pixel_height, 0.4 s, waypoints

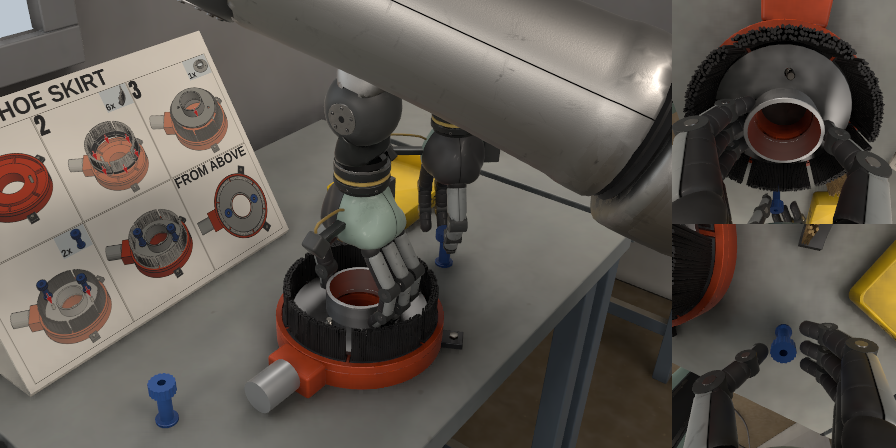R 147 540 862, 1 100 0, -7 0 100, 34, tips 0 -26 145, 23 25 147, 0 25 147, -23 25 146. L 29 535 716, 1 100 3, -78 -1 63, 74, tips 0 47 145, 23 -38 146, 0 -45 146, -23 -40 146. Base. Camera 593, 0 53 85, 100 0 0

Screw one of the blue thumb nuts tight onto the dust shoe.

R446229053500500500491t500505500i500495500m500495500r500496500 L359294056500500500486t500498500i500500500m500501500r500500500 B500500500
